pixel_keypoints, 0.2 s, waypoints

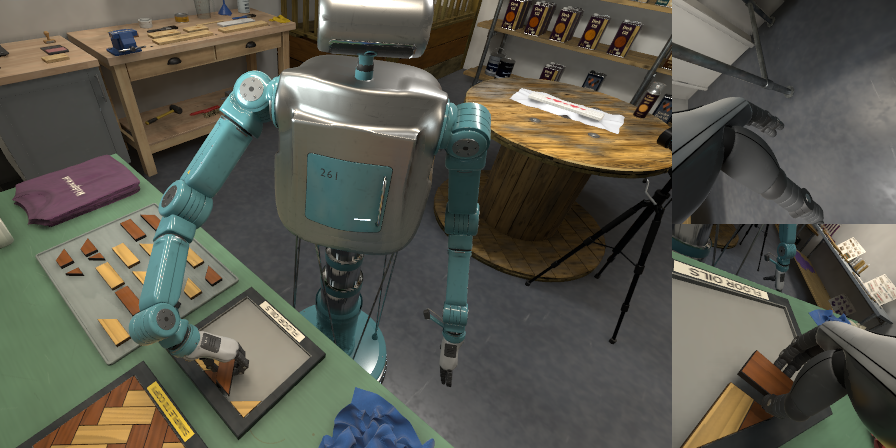R -253 329 853, -6 75 66, 100 2 6, 32, tips 14 23 124, 24 70 125, 6 70 125. L 359 449 1200, 25 51 82, 22 -86 47, 96, tips 15 12 123, 21 -106 124, 4 -106 125. Base. Camera 1680, 7 -75 -66

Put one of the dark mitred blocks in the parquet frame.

R382669501381713501398712500t500505499i500499500m500498500 L609693500 B500500500
